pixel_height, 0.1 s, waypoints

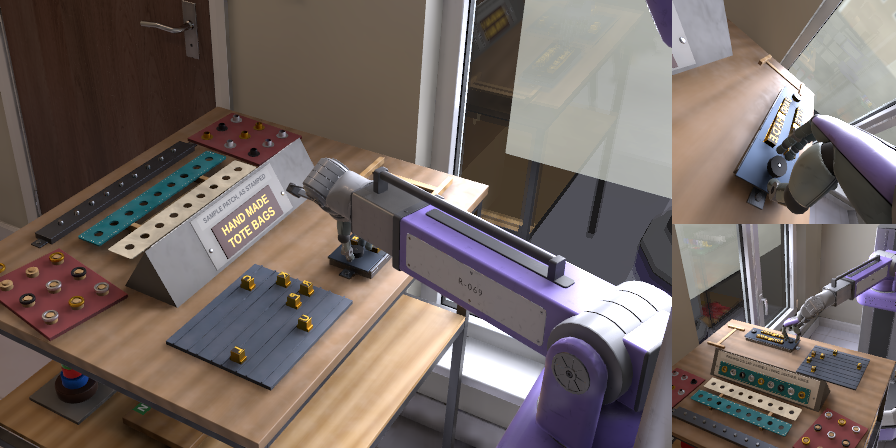R 51 979 1398, 1 100 -1, 60 0 80, 35, tips 14 22 121, 23 72 123, 6 71 122, -8 30 69, -17 31 61. Base. Camera 1021, 1 55 83, 100 -1 0

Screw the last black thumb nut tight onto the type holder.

R356247042500409502501t501501500i500500500m500501500r500500506l500501510 B500500500
